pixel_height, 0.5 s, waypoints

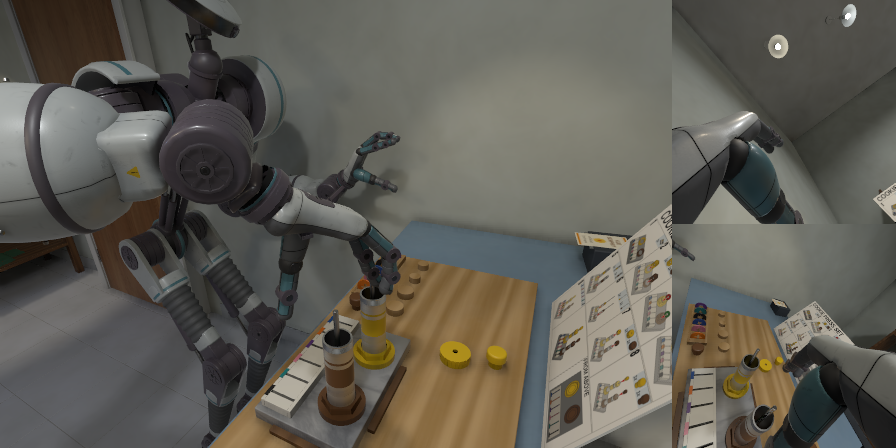R -17 293 437, 4 100 2, 93 -5 36, 119, tips 21 -13 152, 33 125 155, 9 128 155. L 144 294 1070, 87 2 -50, 3 100 8, 119, tips 21 14 152, 30 -130 154, 6 -130 154. Base. Camera 543, -2 40 92, 100 5 0

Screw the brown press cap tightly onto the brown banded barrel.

R347308239500488501477t500516501i501492499m500488500 Lt500500500i500500500m500500500
